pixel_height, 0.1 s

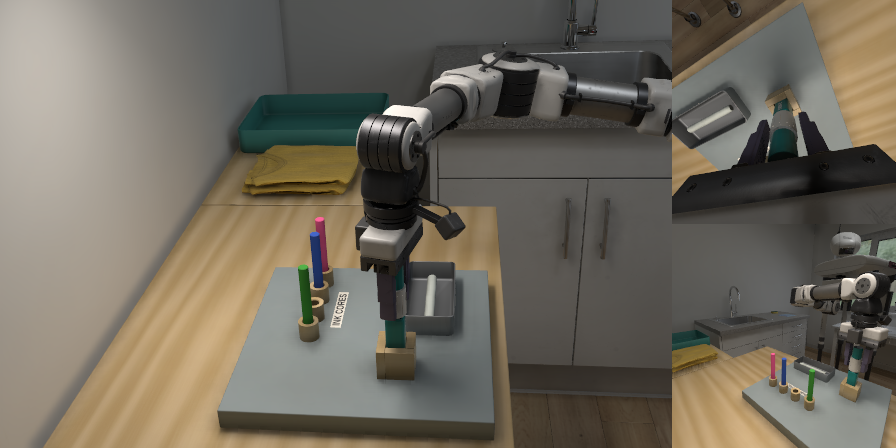R 40 583 912, 0 100 0, -39 0 -92, 41. Base. Camera 727, -3 45 89, 100 6 0

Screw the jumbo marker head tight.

R394300143500488500500 B500500500
